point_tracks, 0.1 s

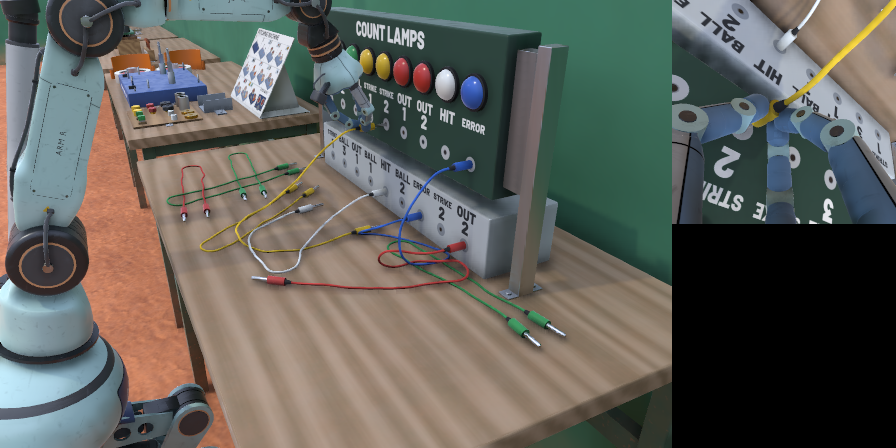R 44 -196 1062, 38 73 57, -58 -29 76, 6, tips 0 -21 145, -2 1 144, -10 0 148. Base. Camera 473, -3 -90 -43
0: (333.6, 68.4, 0.993)
1: (361.3, 123.8, 1.052)
2: (353.2, 121.8, 1.071)
3: (0.000, -0.021, 0.145)
4: (-0.002, 0.001, 0.144)
5: (-0.010, 0.000, 0.148)
base: (0.000, 0.000, 0.000)

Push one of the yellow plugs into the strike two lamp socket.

0: (337.5, 68.0, 0.996)
1: (369.6, 124.3, 1.043)
2: (352.7, 120.2, 1.085)
3: (0.000, 0.005, 0.131)
4: (-0.031, -0.018, 0.113)
5: (0.030, -0.018, 0.112)
